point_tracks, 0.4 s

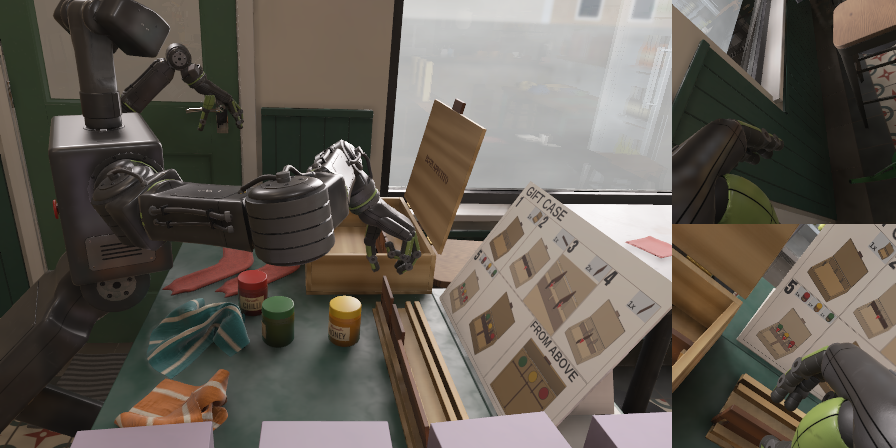R 97 76 939, -5 92 38, 100 2 9, 29, tips 15 24 125, 23 68 125, 6 69 125, -10 40 66, -22 39 60. L -343 -292 1499, -4 92 38, -89 14 -43, 96, tips 15 12 123, 21 -106 124, 4 -106 125, -13 -107 122, -28 -104 102. Base. Camera 1347, 4 -92 -38
0: (393.1, 203.7, 0.893)
1: (373.9, 263.7, 0.937)
2: (400.0, 264.0, 0.942)
3: (0.015, 0.024, 0.125)
4: (0.023, 0.068, 0.125)
5: (0.006, 0.069, 0.125)
6: (-0.010, 0.040, 0.066)
7: (-0.022, 0.039, 0.060)
10: (217.7, 83.5, 1.453)
11: (200.2, 126.1, 1.474)
12: (238.8, 123.9, 1.523)
13: (0.015, 0.012, 0.123)
14: (0.021, -0.106, 0.124)
15: (0.004, -0.106, 0.125)
16: (-0.013, -0.107, 0.122)
17: (-0.028, -0.104, 0.102)
base: (0.000, 0.000, 0.000)

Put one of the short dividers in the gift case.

0: (392.4, 214.1, 0.902)
1: (375.0, 273.1, 0.946)
2: (397.7, 273.3, 0.950)
3: (0.015, 0.027, 0.125)
4: (0.023, 0.069, 0.126)
5: (0.006, 0.068, 0.126)
6: (-0.010, 0.040, 0.067)
